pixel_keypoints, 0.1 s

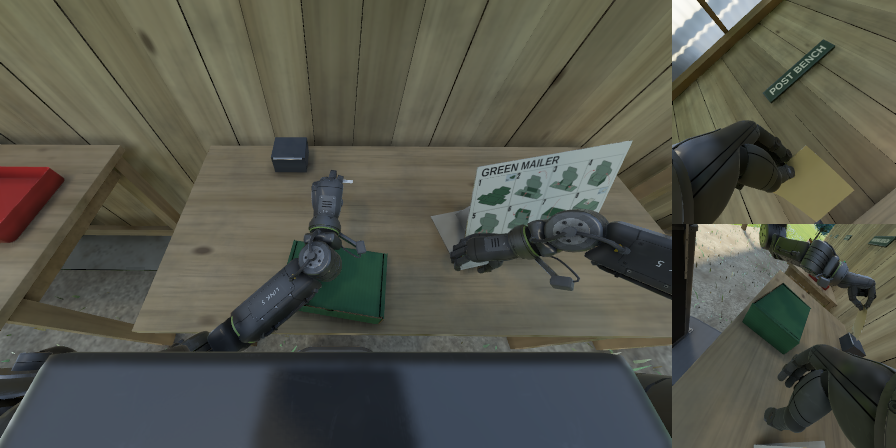R 307 100 543, 8 55 83, -97 -16 20, 35, tips 12 15 104, 18 63 105, 3 63 105, -11 64 102, -23 65 92. L 2 -98 556, 8 -50 86, -4 86 50, 0, tips 13 -37 103, 19 -44 105, 5 -43 105, -9 -36 47, -18 -35 43. Base. Head 0 58. Camera 1474, 0 -53 -85

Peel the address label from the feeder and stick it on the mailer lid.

R658528495644568498621562495t500500500i500500500m500499500r500500500l500500500 L495471495500444495500432495t503474485i496518490m498517489r500501500l500500500 B469503493 E499500
